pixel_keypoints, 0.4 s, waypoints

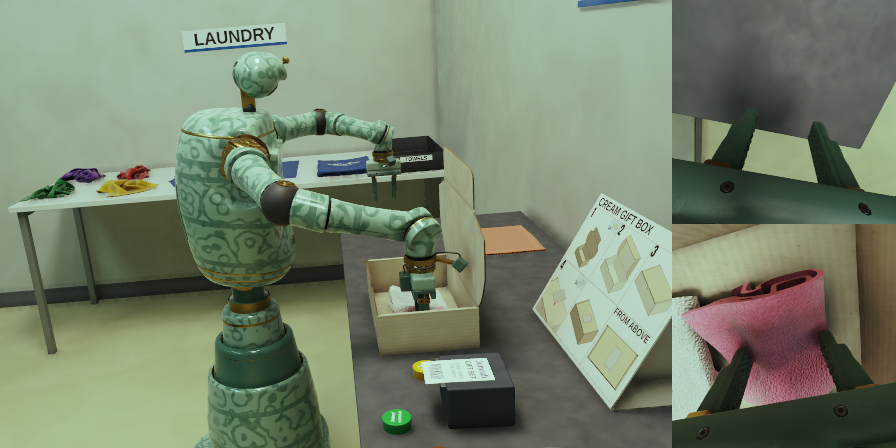R 188 211 1422, 7 96 28, 1 28 -96, 66. L 165 -94 2200, 8 96 27, -100 8 0, 50. Base. Camera 638, -8 -96 -27

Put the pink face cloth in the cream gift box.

R582546495 L546404500 B500500500
